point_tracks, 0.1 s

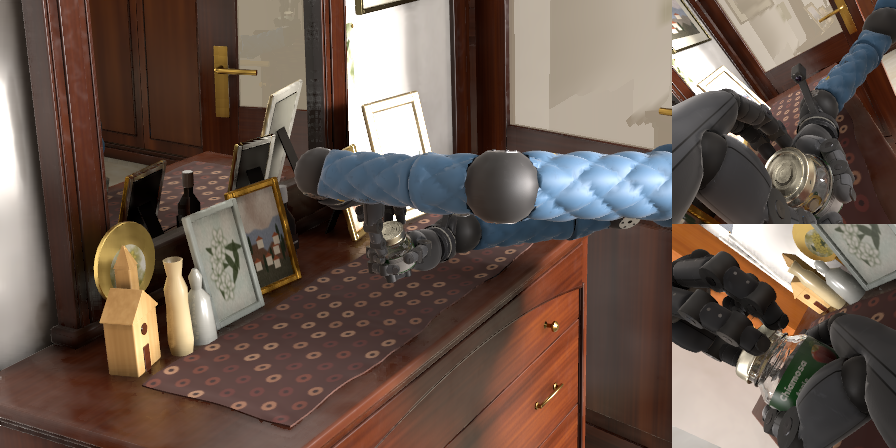R 99 59 1734, -4 26 -97, -99 11 7, 16, tips 21 33 119, 26 76 123, 6 56 118, -14 43 57. L 80 13 1740, 29 78 56, -30 63 -72, 59, tips 17 -9 124, 27 -85 125, 6 -85 124, -13 -41 67. Camera 688, -5 -95 -30
0: (398.1, 239.9, 1.850)
1: (410.6, 259.5, 1.733)
2: (387.3, 262.1, 1.735)
3: (0.021, 0.033, 0.119)
4: (0.026, 0.076, 0.123)
5: (0.006, 0.056, 0.118)
6: (-0.014, 0.043, 0.057)
10: (365.4, 169.5, 1.673)
11: (379.9, 247.9, 1.712)
12: (393.3, 215.6, 1.769)
13: (0.017, -0.009, 0.124)
14: (0.027, -0.085, 0.125)
15: (0.006, -0.085, 0.124)
16: (-0.013, -0.041, 0.067)

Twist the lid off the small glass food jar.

0: (398.1, 239.8, 1.850)
1: (405.8, 260.0, 1.733)
2: (392.2, 261.5, 1.735)
3: (0.026, 0.069, 0.100)
4: (0.025, 0.058, 0.120)
5: (0.006, 0.053, 0.117)
6: (-0.013, 0.043, 0.057)
10: (365.0, 169.5, 1.673)
11: (379.5, 247.8, 1.712)
12: (392.8, 215.7, 1.769)
13: (0.017, -0.011, 0.124)
14: (0.027, -0.083, 0.125)
15: (0.006, -0.083, 0.124)
